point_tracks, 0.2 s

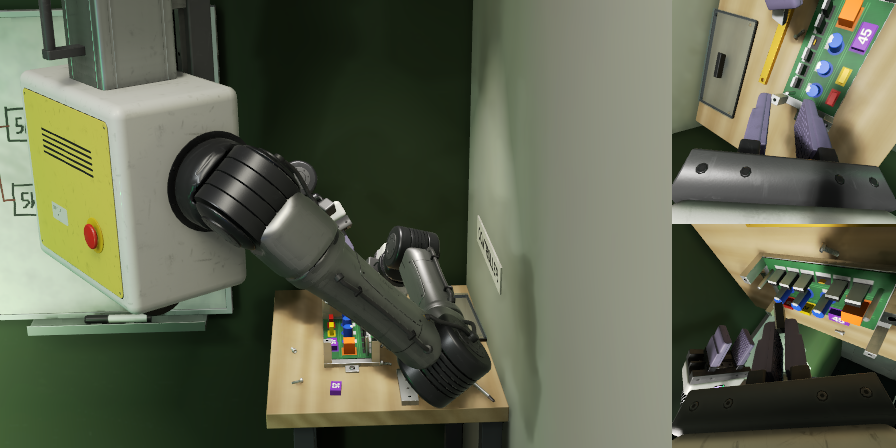R 70 124 1917, -32 46 83, -12 85 -52, 7. L 16 69 2009, 52 85 -7, -86 52 -5, 27. Base. Camera 884, -2 -94 -34
0: (399.1, 263.3, 1.817)
1: (375.1, 285.6, 1.924)
2: (373.6, 298.9, 1.910)
10: (310.4, 205.4, 2.018)
11: (332.8, 266.6, 2.008)
12: (354.4, 253.5, 2.010)
base: (0.000, 0.000, 0.000)

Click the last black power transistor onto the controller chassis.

0: (392.2, 263.0, 1.823)
1: (374.3, 289.7, 1.928)
2: (370.1, 298.5, 1.917)
10: (310.5, 205.5, 2.018)
11: (332.8, 266.6, 2.008)
12: (354.4, 253.6, 2.010)
